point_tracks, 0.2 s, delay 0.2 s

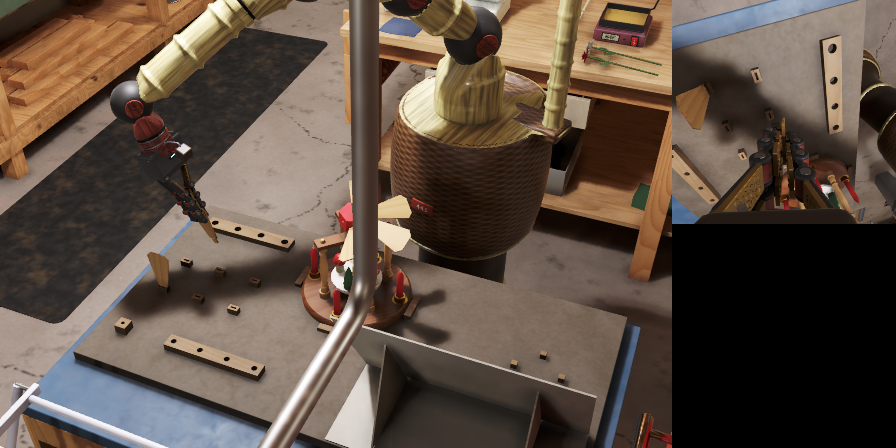R -286 -24 1777, 37 75 54, 56 -65 52, 2. Base. Camera 1245, -3 -78 -62
0: (170.4, 166.2, 1.712)
1: (194.4, 215.0, 1.771)
2: (201.2, 208.3, 1.783)
base: (0.000, 0.000, 0.000)

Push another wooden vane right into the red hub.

0: (181.1, 166.6, 1.718)
1: (217.1, 211.7, 1.761)
2: (223.3, 204.8, 1.768)
